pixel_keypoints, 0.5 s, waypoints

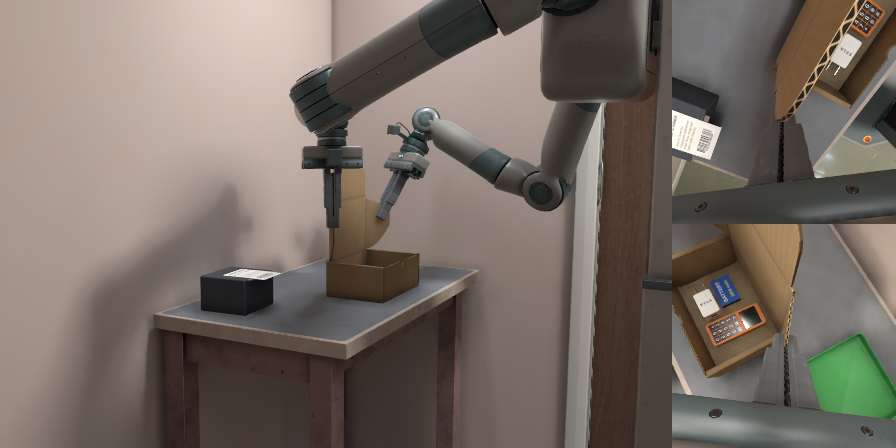R 112 -24 1886, -46 88 -10, -43 -12 90, 2. L -7 -3 1657, 1 100 3, 99 -2 15, 2. Base. Camera 392, 0 -99 -13

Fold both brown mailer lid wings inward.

R570423476546487487546484493 L501415504510495508499497501 B500500500
